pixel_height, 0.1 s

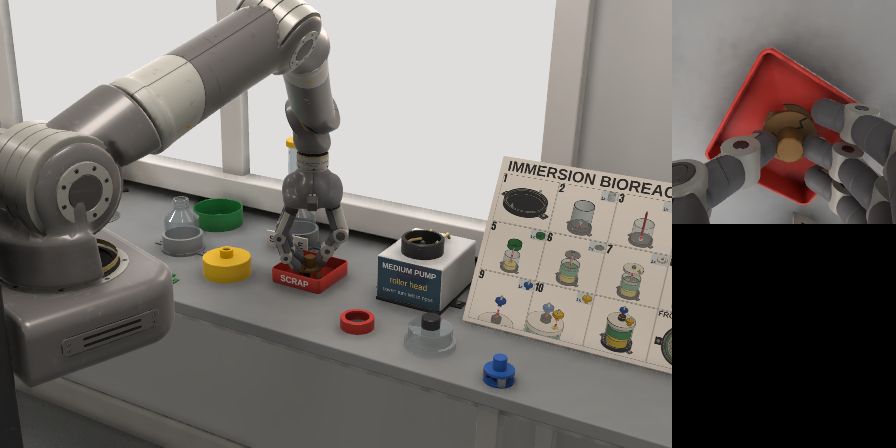R -39 675 1561, 0 100 0, -100 0 3, 19, tips 0 -18 176, 30 29 178, 0 25 177, -30 30 178. Camera 725, 0 36 93, 100 -1 0

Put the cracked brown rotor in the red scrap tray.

R311253051500500500504t500497500i500504500m500503500r500504500
